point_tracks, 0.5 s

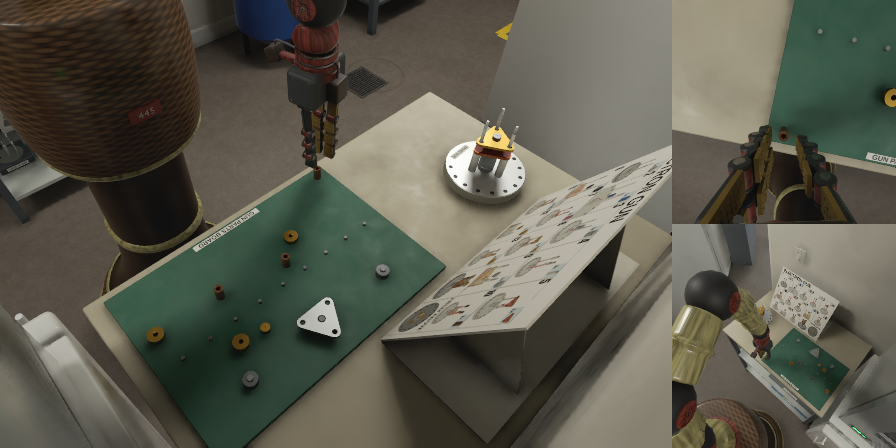R -33 -128 861, -3 63 78, -52 65 -55, 26. Base. Camera 666, 2 -63 -78
0: (316.0, 93.2, 0.768)
1: (323.4, 142.6, 0.874)
2: (309.0, 157.7, 0.849)
base: (0.000, 0.000, 0.000)

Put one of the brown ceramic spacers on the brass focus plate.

0: (315.6, 98.4, 0.776)
1: (322.9, 146.7, 0.882)
2: (308.6, 161.8, 0.857)
